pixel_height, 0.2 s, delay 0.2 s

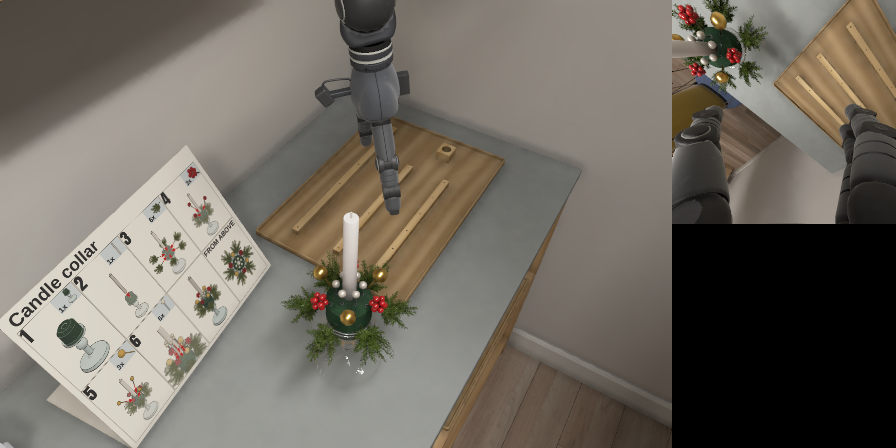R 73 587 680, 14 99 -8, -10 9 99, 152, tips 0 -93 177, 15 91 178, -15 91 178. Base. Camera 898, 0 73 68, 100 0 0

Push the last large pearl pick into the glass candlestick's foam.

done
